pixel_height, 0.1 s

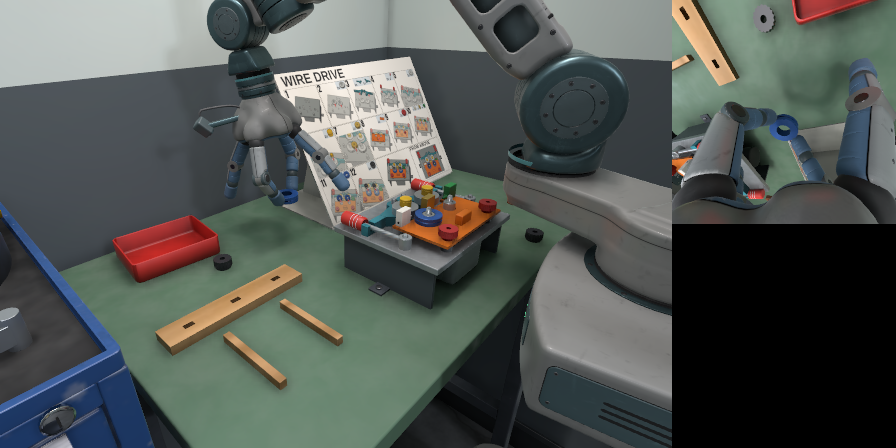R -92 268 656, 18 98 -5, 31 -1 95, 36, tips 0 -27 157, 108 0 150, 0 28 157, -106 0 152. Base. Camera 364, -1 45 89, 100 1 0

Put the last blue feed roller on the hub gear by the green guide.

R311180118499511500485t500507497i494500503m500489496r505500502 B500500500
